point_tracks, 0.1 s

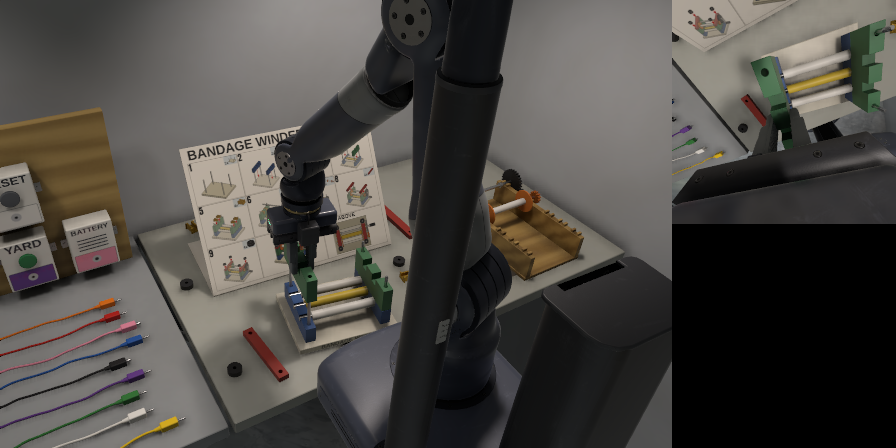R -61 72 1076, -4 80 59, 93 -18 31, 20. Base. Camera 851, 4 -81 -59
0: (301.0, 208.5, 1.005)
1: (289.9, 265.8, 1.070)
2: (311.1, 261.4, 1.082)
base: (0.000, 0.000, 0.000)

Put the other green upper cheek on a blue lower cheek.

0: (301.1, 211.7, 1.009)
1: (295.2, 267.5, 1.077)
2: (306.0, 265.2, 1.083)
